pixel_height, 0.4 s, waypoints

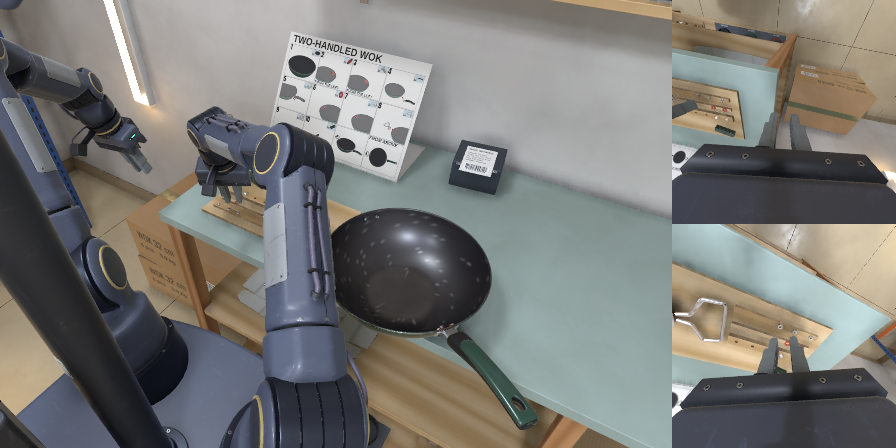R -235 683 846, 1 96 27, -100 0 2, 16. L -448 635 899, 24 95 19, -88 12 46, 17. Base. Camera 746, 0 67 74, 100 0 0

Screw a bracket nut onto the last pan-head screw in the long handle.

R233200050501500500500 L123162103518505506500 B500500500
